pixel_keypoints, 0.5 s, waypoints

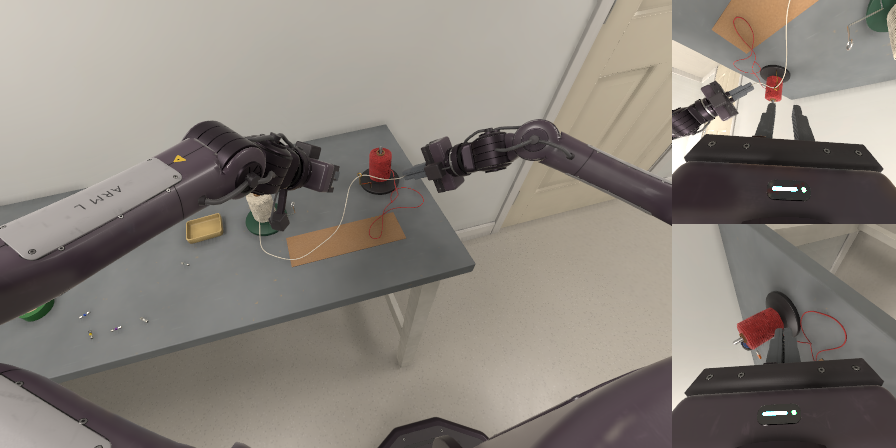R 181 -123 797, -60 8 79, 43 87 23, 1. L -18 -100 636, 40 -9 91, -88 -32 35, 24. Base. Camera 1425, -7 -64 -76

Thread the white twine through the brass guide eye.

R616406496568406491577441503 L459417501 B500500500
